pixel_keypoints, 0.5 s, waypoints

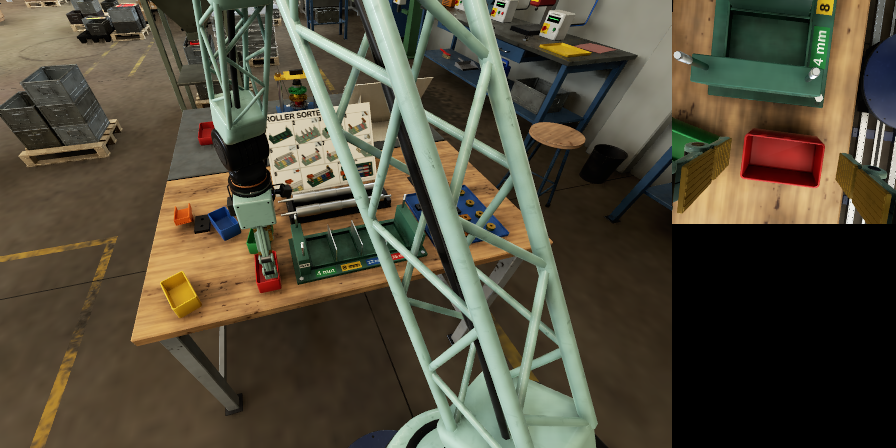R -186 83 817, 0 70 71, 24 69 -68, 124. Base. Head -15 45. Camera 739, 0 -71 -71

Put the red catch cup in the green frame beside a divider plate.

R435504526438520522444578524 B500500500 E500500
